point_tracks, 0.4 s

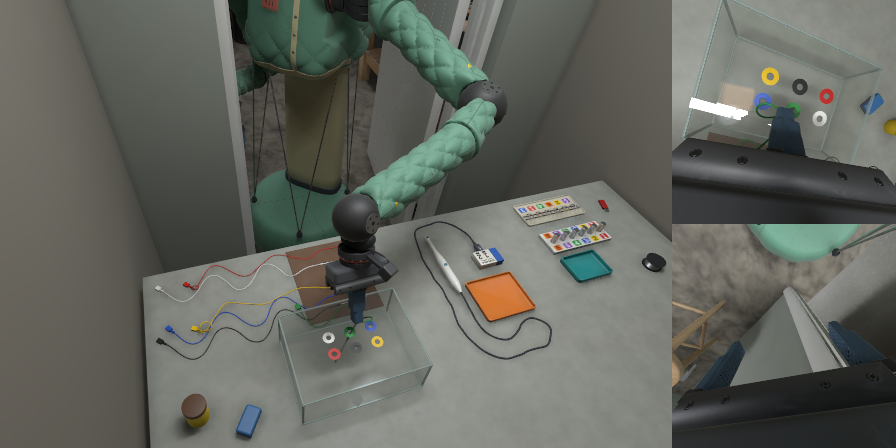R -406 -298 1637, -2 79 61, 98 15 -16, 110. L 41 182 862, 2 93 37, -90 18 -39, 0. Camera 1678, 6 -69 -72
0: (222.7, 113.5, 1.565)
1: (211.1, 141.7, 1.648)
2: (243.4, 145.7, 1.627)
10: (355.5, 260.5, 0.818)
11: (351.4, 316.2, 0.858)
12: (360.3, 313.5, 0.866)

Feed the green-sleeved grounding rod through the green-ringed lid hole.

0: (222.8, 113.4, 1.565)
1: (211.2, 141.6, 1.648)
2: (243.5, 145.6, 1.627)
10: (343.8, 270.5, 0.817)
11: (346.1, 325.3, 0.859)
12: (355.0, 321.8, 0.866)
